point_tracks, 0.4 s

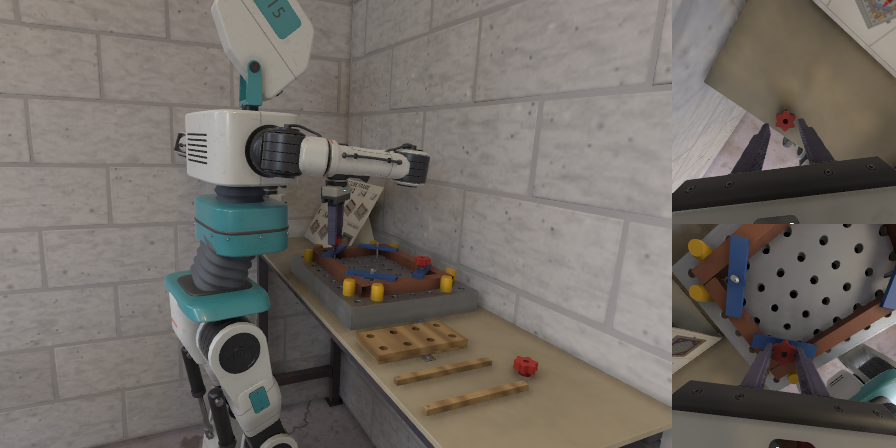R -3 47 1308, -4 98 20, -34 17 -93, 41. L -258 47 1638, -4 98 19, 92 11 -37, 52. Base. Camera 424, 3 -98 -19
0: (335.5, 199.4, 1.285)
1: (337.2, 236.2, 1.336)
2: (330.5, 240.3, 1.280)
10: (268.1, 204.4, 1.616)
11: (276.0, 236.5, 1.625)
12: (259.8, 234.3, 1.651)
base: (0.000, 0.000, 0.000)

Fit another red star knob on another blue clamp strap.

0: (335.3, 201.8, 1.286)
1: (337.6, 239.0, 1.332)
2: (330.1, 242.2, 1.287)
